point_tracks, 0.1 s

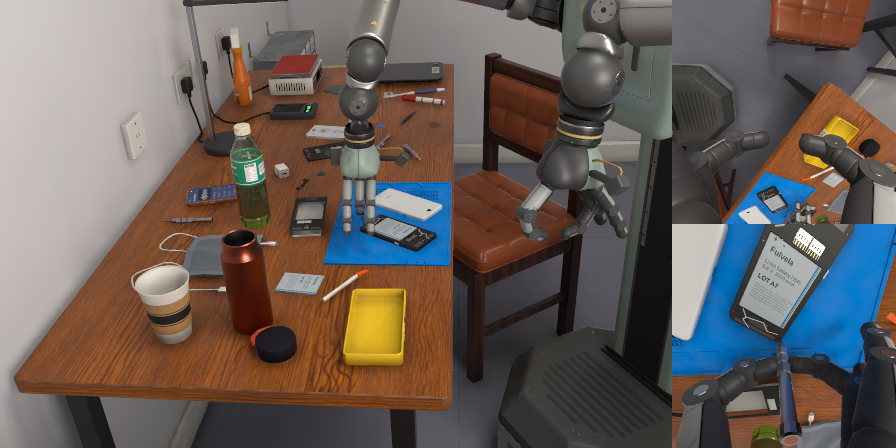R 53 -31 1481, 5 86 50, -11 50 -86, 5, tips 0 -13 129, 23 81 144, 0 10 131, -23 81 144. L 310 21 1031, -9 90 42, -92 9 -38, 26, tips 0 23 129, 23 -102 129, 0 -21 131, -23 -102 129. Base. Camera 770, -8 -87 -49
0: (359.1, 154.2, 1.420)
1: (361.4, 204.7, 1.491)
2: (360.4, 210.7, 1.470)
3: (0.000, -0.013, 0.129)
4: (0.023, 0.081, 0.144)
5: (0.000, 0.010, 0.131)
6: (-0.023, 0.081, 0.144)
10: (571.4, 158.5, 0.980)
11: (539.2, 239.2, 1.022)
12: (565.5, 236.1, 1.039)
13: (0.000, 0.023, 0.129)
14: (0.023, -0.102, 0.129)
15: (0.000, -0.021, 0.131)
16: (-0.023, -0.102, 0.129)
base: (0.000, 0.000, 0.000)

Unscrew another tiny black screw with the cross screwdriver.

0: (359.8, 154.6, 1.423)
1: (359.8, 206.5, 1.489)
2: (364.1, 210.5, 1.473)
3: (0.000, 0.008, 0.113)
4: (0.023, 0.082, 0.144)
5: (0.000, -0.023, 0.099)
6: (-0.023, 0.082, 0.144)
10: (571.3, 158.5, 0.980)
11: (539.0, 239.3, 1.022)
12: (565.5, 236.1, 1.039)
13: (0.000, 0.024, 0.129)
